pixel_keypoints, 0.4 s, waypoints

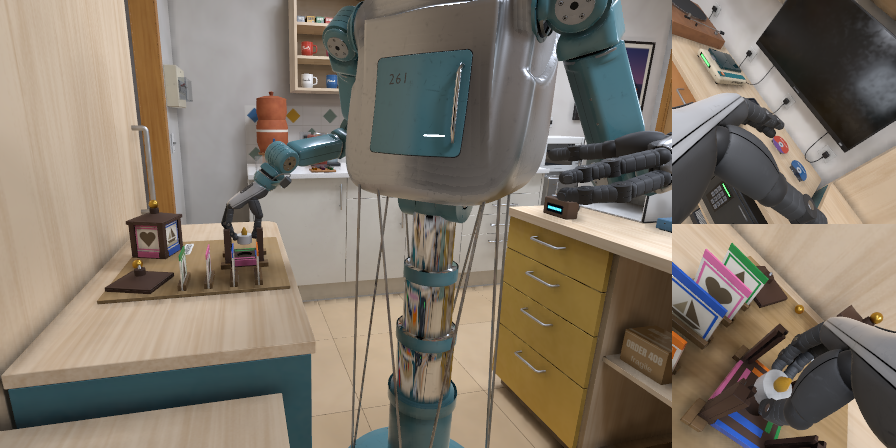R -240 26 1047, -1 97 25, -98 5 -21, 32, tips 15 22 124, 24 69 125, 6 69 125. L 254 -63 445, -91 4 40, 36 -39 85, 96, tips 15 12 123, 21 -106 124, 4 -106 125. Base. Camera 375, 1 -97 -25

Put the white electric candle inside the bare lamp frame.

R405459499415525502401526505t499507499i500497499m500496499 L860396500
